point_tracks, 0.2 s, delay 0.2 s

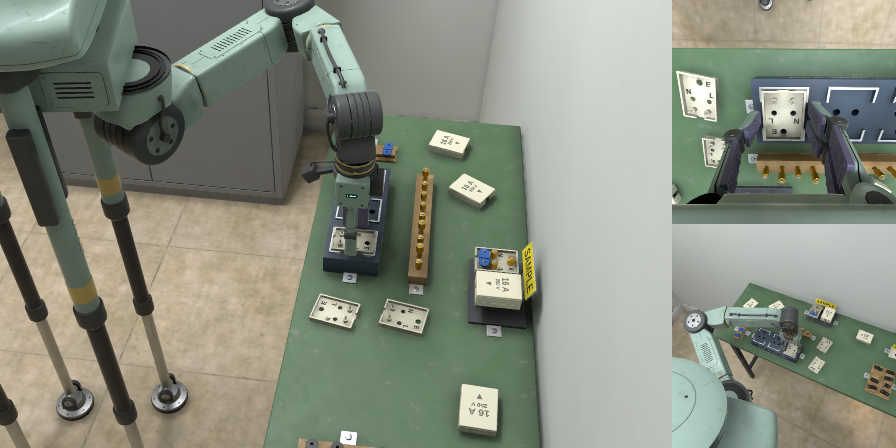R 30 14 1324, 0 72 69, 13 -69 72, 60. Base. Camera 993, 1 -72 -70
0: (353.7, 177.9, 1.241)
1: (349.5, 247.7, 1.295)
2: (354.8, 215.5, 1.352)
base: (0.000, 0.000, 0.000)

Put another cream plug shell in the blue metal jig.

0: (349.9, 182.2, 1.200)
1: (343.8, 254.3, 1.255)
2: (352.2, 219.4, 1.314)
